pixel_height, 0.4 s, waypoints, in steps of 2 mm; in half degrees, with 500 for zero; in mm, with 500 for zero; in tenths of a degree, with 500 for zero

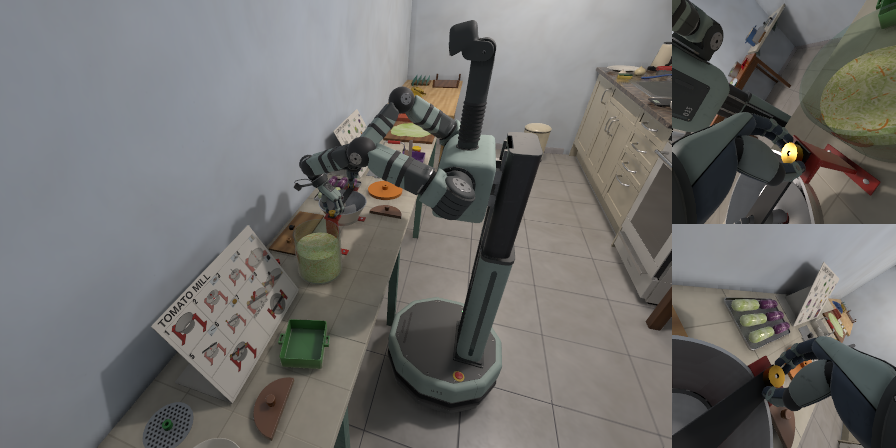R 30 684 1275, -1 100 0, 5 0 100, 28, tips 12 18 104, 20 59 105, 5 59 105, -8 37 46. L -52 685 1061, 0 100 1, -86 0 52, 27, tips 13 -20 104, 20 -59 105, 6 -60 105, -9 -36 47. Base. Camera 1629, -3 57 82, 100 5 0

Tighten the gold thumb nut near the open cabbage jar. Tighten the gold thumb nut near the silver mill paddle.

R350183473500447500501t500500500i500501500m500501500r500497508 L331211472500447500501t500500500i500500500m500500500r500500500 B500500500
